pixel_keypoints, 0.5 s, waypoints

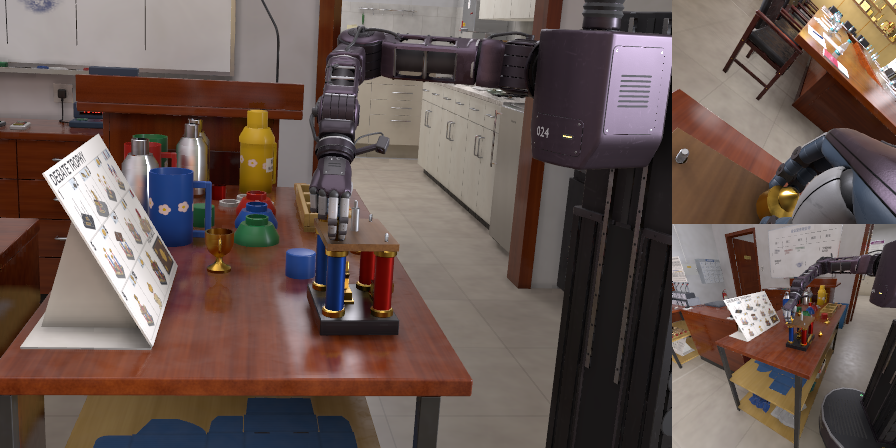R 3 11 1299, -6 97 24, -4 24 -97, 17, tips 12 24 104, 20 54 105, 5 53 104, -8 33 51, -18 33 46. Base. Camera 1245, 5 -97 -23

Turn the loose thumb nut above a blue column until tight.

R504398500506508491495511508t503516494i499492497m500495498r500501498l500500498 B500500500
